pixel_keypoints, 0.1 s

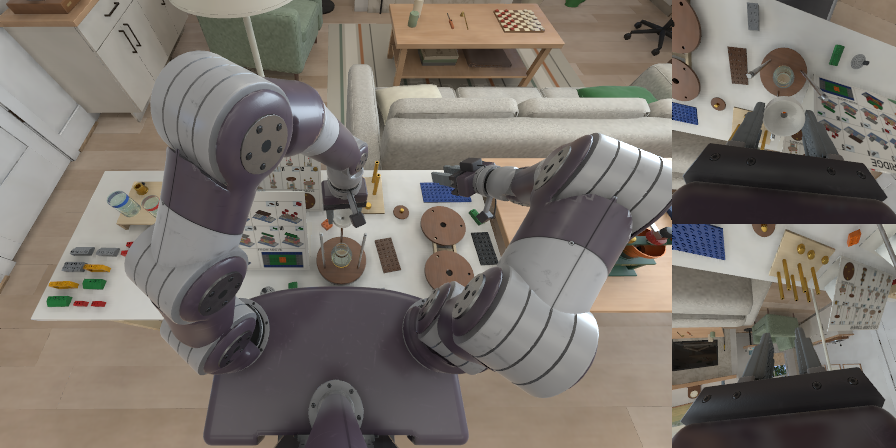R 284 -133 719, -40 -27 88, -86 45 -25, 32. L 18 -20 676, 0 47 88, -100 9 -5, 53. Base. Head 0 62. Camera 1626, 0 -47 -88

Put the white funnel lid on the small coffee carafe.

R631429558601419549588431548 L507460562494500552518496552 B500500500
